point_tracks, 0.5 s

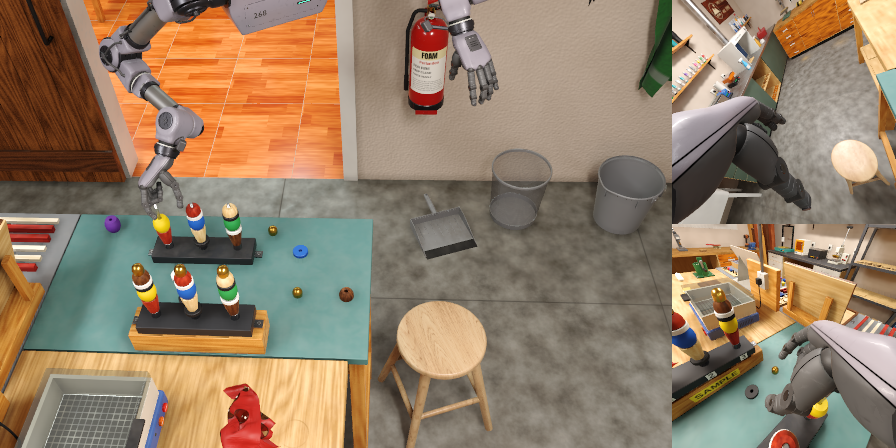R -437 -38 1744, 31 89 34, -89 40 -24, 36, tips 15 11 124, 24 81 125, 5 44 74, -11 40 66, -27 38 59. L 328 -346 1727, 4 68 73, -44 -65 62, 96, tips 15 12 123, 26 -105 124, 5 -106 125, -16 -106 122, -40 -102 103. Base. Camera 1482, -5 -68 -73
0: (146.2, 165.2, 1.703)
1: (175.3, 203.8, 1.750)
2: (154.7, 212.3, 1.737)
3: (0.015, 0.011, 0.124)
4: (0.024, 0.081, 0.125)
5: (0.005, 0.044, 0.074)
6: (-0.011, 0.040, 0.066)
7: (-0.027, 0.038, 0.059)
10: (468.4, 46.0, 1.639)
11: (451.3, 75.4, 1.763)
12: (476.7, 99.1, 1.691)
13: (0.015, 0.012, 0.123)
14: (0.026, -0.105, 0.124)
15: (0.005, -0.106, 0.125)
16: (-0.016, -0.106, 0.122)
17: (-0.040, -0.102, 0.103)
base: (0.000, 0.000, 0.000)

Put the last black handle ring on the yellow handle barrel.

0: (137.3, 201.9, 1.700)
1: (173.0, 230.4, 1.768)
2: (158.0, 244.8, 1.741)
5: (0.005, 0.044, 0.075)
10: (468.4, 46.0, 1.639)
11: (451.2, 75.4, 1.763)
12: (476.7, 99.1, 1.691)
